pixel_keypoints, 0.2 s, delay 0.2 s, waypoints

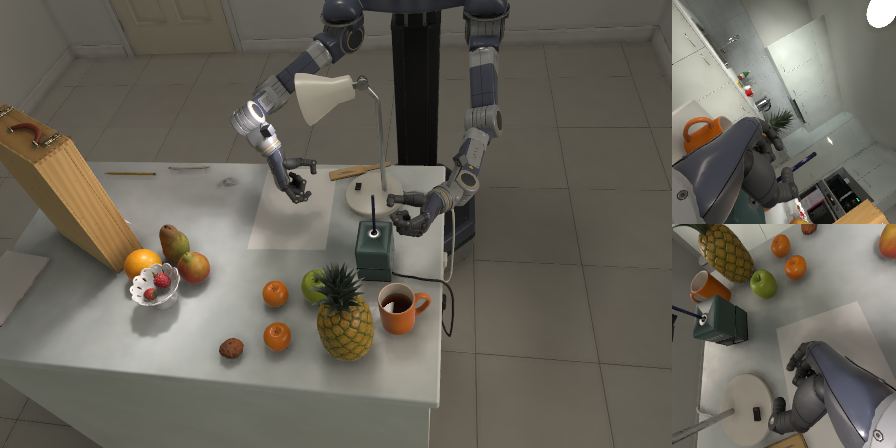R -55 -105 1358, 91 23 34, -25 97 2, 27, tips 16 18 107, 16 76 108, 6 43 74, -10 40 66, -21 39 60. L 110 -29 1141, -99 -3 -15, -9 -67 74, 15, tips 17 -25 107, 17 -68 108, 7 -43 73, -9 -39 64, -21 -39 58. Camera 1955, -13 -64 -76

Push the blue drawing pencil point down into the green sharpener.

R434420500480426500476452500t500500500i500499500m500500500r500500500l501500499 L636496504583484504586503500t500500499i500500500m500500501r500500501l500500500
